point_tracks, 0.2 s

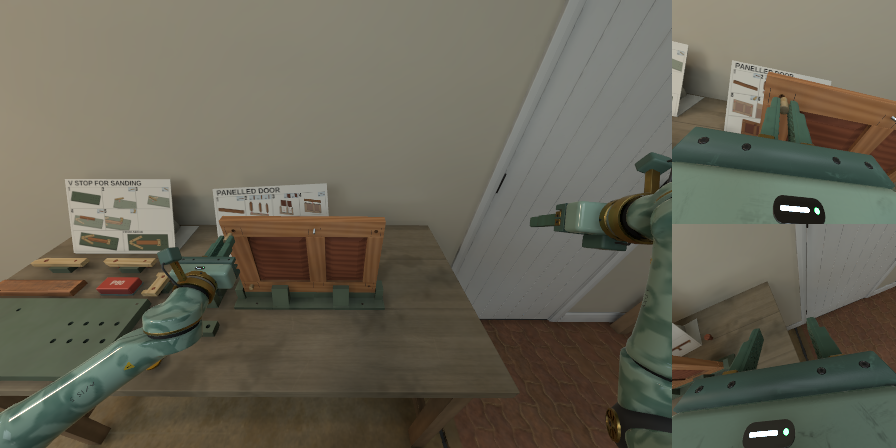R 442 0 448, 16 5 99, 98 13 -17, 62. L -264 43 535, 0 -59 81, 100 1 0, 12. Base. Head 0 36. Camera 645, 0 -81 -59
0: (622.0, 219.1, 0.330)
1: (533.0, 220.7, 0.455)
2: (579.6, 225.8, 0.441)
10: (200.0, 280.8, 0.438)
11: (231.4, 240.9, 0.535)
12: (217.9, 240.8, 0.535)
base: (0.000, 0.000, 0.000)
head: (0.000, 0.629)

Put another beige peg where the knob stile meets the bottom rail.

0: (621.8, 219.1, 0.330)
1: (532.9, 220.7, 0.455)
2: (579.5, 225.8, 0.442)
10: (201.7, 279.4, 0.445)
11: (229.8, 240.2, 0.542)
12: (221.6, 240.2, 0.542)
